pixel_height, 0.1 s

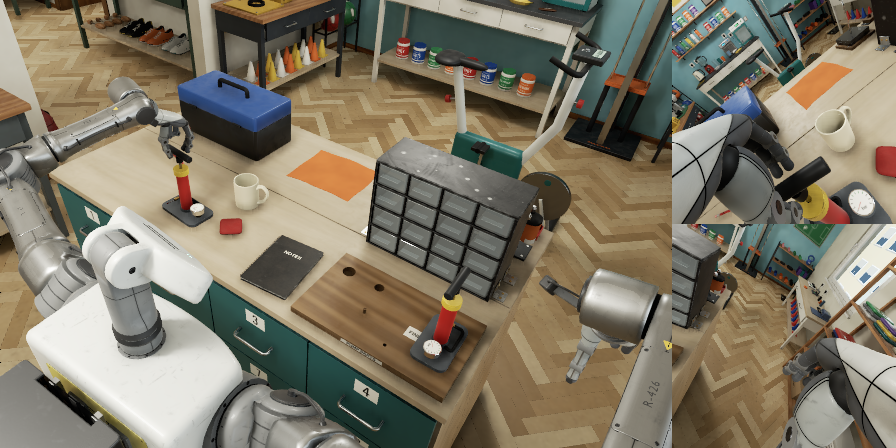R 455 663 495, 0 100 0, 81 0 58, 104, tips 9 -10 133, 25 112 135, 7 113 135, -11 113 131. L -416 801 1269, 0 100 0, -63 0 -78, 36, tips 14 -24 134, 26 -76 135, 7 -77 136, -11 -43 70. Base. Camera 1026, 4 64 77, 100 -6 0

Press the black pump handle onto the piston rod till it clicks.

R590353364 L177147235500500500503t500502500i500497500m500497500r500500500 B500500500
